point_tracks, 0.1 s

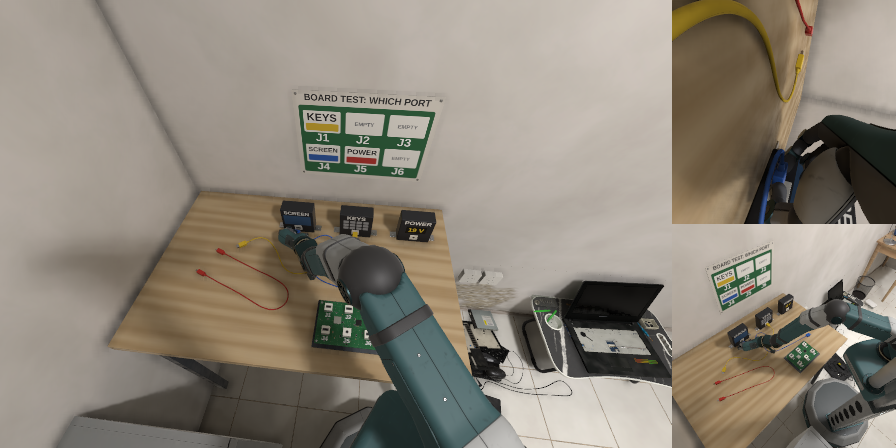R -136 26 961, 17 -28 95, -96 -26 10, 7, tips 18 31 106, 20 62 109, 7 45 63. Base. Head 38 51. Camera 783, 0 -63 -77
0: (284.4, 242.2, 0.848)
1: (299.9, 231.4, 0.960)
2: (292.4, 229.3, 0.963)
3: (0.018, 0.031, 0.106)
4: (0.020, 0.062, 0.109)
5: (0.007, 0.045, 0.063)
base: (0.000, 0.000, 0.000)
head: (0.662, 0.883)

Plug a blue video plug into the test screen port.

0: (284.3, 242.3, 0.848)
1: (298.9, 231.1, 0.960)
2: (293.4, 229.6, 0.962)
3: (0.019, 0.041, 0.100)
4: (0.021, 0.049, 0.101)
